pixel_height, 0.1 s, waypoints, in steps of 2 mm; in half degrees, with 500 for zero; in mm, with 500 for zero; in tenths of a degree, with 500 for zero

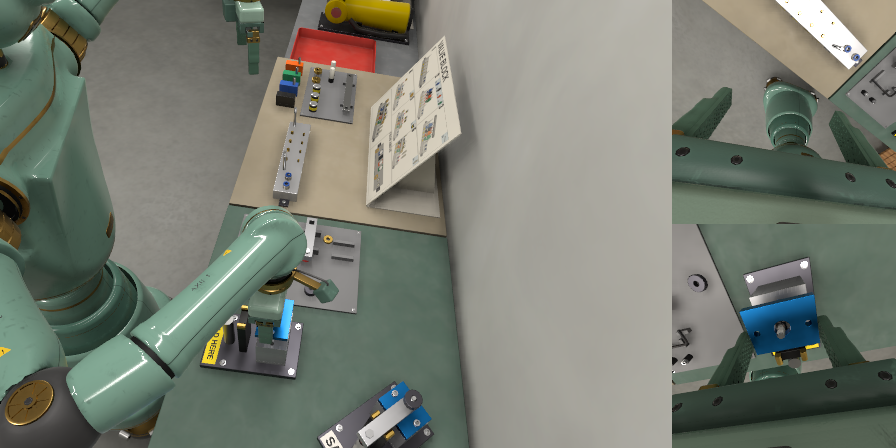R -22 657 338, 0 100 0, -9 0 -100, 71. L -127 507 882, 0 100 0, 33 0 -94, 110. Base. Camera 1653, 10 76 64, 99 -13 0

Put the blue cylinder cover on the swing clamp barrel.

R269317491500499498490 L246052573 B500500500
